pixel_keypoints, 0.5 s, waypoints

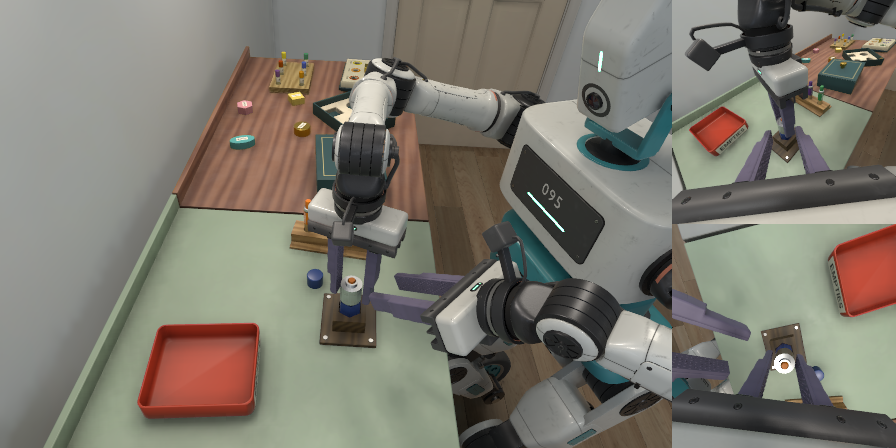R 25 102 739, -3 74 67, -91 -29 28, 42. L 78 95 658, -58 1 81, 72 -45 53, 42. Base. Camera 654, 3 -74 -67

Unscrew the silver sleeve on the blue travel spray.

R518513500519619482510574519 L623616500569582500540617500 B500500500
